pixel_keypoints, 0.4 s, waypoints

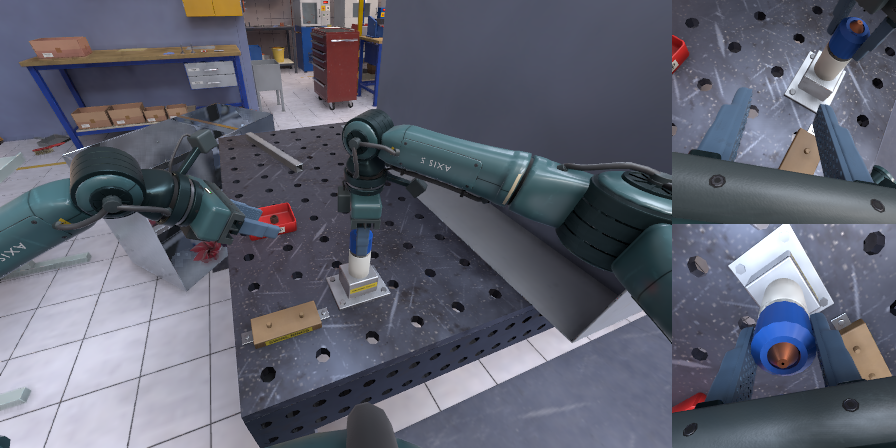R 48 32 538, 0 78 63, -1 63 -78, 42. L -124 -3 465, 59 20 78, 64 48 -60, 50. Base. Head 6 39. Camera 506, 0 -78 -63

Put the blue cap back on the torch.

R527445502522505512525544491 L355467500436512500416481500 B500500500
